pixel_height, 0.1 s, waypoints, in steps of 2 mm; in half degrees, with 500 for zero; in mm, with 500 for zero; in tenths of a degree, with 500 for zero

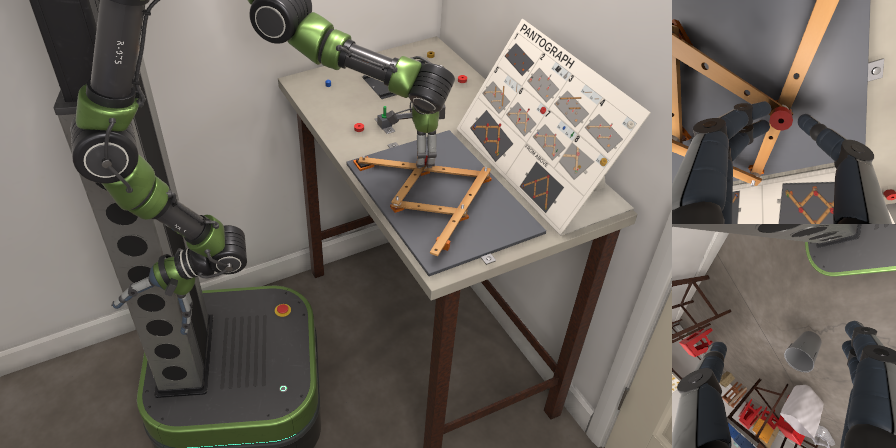R -428 1151 961, -52 85 -14, 85 52 -1, 126, tips 0 -75 146, 12 74 147, -12 74 147. L 159 1014 1291, 1 100 -1, -3 1 100, 30, tips 0 24 146, 12 -23 146, -12 -23 147. Base. Camera 1869, -3 69 73, 100 4 0

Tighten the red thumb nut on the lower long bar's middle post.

R152313359501500499500 L423154428500459501501t500500500i500500500m500499500 B500500500
